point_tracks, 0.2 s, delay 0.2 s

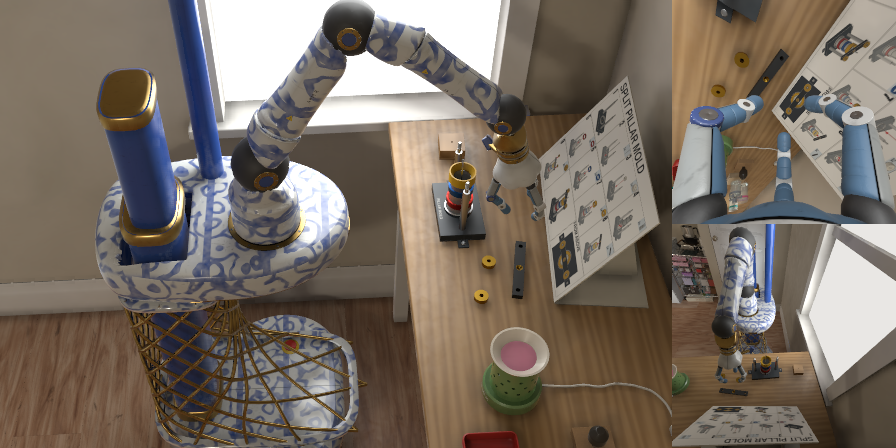R 376 -39 1821, 28 63 72, 96 -19 -21, 54, tips 0 -35 147, 30 18 146, -30 17 147. Base. Camera 1537, -2 -66 -75
0: (514.7, 162.9, 1.734)
1: (504.6, 207.0, 1.829)
2: (541.6, 199.9, 1.813)
3: (0.000, -0.035, 0.147)
4: (0.030, 0.018, 0.146)
5: (-0.030, 0.017, 0.147)
base: (0.000, 0.000, 0.000)

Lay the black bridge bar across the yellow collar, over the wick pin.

0: (521.9, 196.3, 1.773)
1: (510.1, 236.1, 1.871)
2: (546.8, 235.1, 1.848)
3: (0.000, -0.036, 0.147)
4: (0.031, 0.018, 0.147)
5: (-0.029, 0.017, 0.146)
